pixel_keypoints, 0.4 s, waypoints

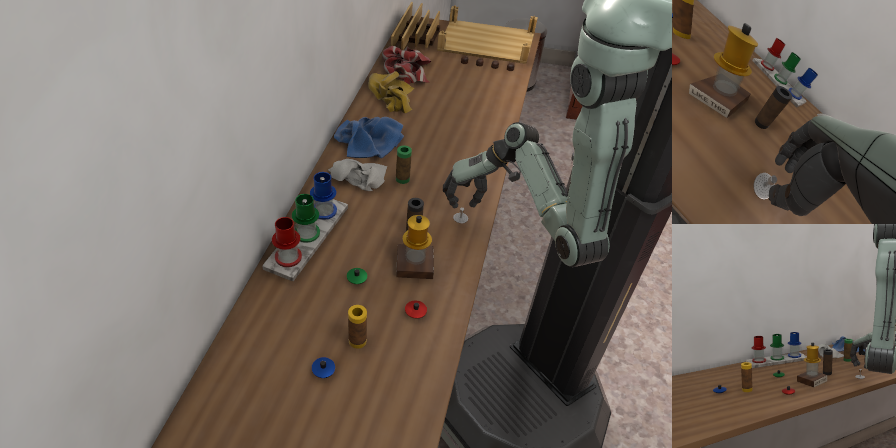R 373 -66 1845, 2 71 70, -99 -10 14, 30, tips 19 31 149, 31 80 150, 8 80 150, -13 48 80. Base. Camera 2180, -3 -71 -70

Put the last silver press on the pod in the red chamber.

R630422505632470505619468504t500507500i500494500m500495500r500500499
